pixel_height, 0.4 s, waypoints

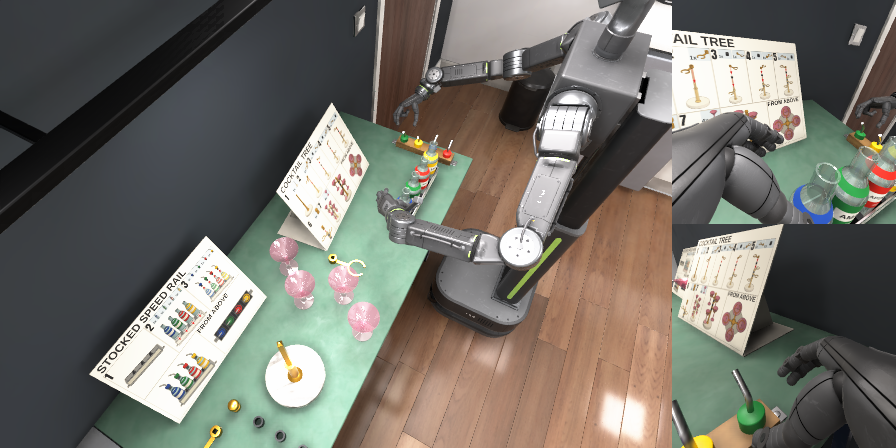R 248 1122 1199, -9 73 -68, -99 -10 2, 54, tips 13 6 105, 20 73 106, 5 73 105, -9 34 56, -18 33 50. L 167 1011 745, 49 64 60, 78 0 -63, 81, tips 13 11 103, 17 -89 104, 3 -90 105, -10 -90 102, -24 -88 86. Base. Camera 1205, -2 84 54, 100 3 0

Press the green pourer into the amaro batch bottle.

R405124077500499500499t500500500i500500500m501500500r500500500l500500500 L397197201500503500500t500500500i500500500m500500500r500500500l500500500 B500500500
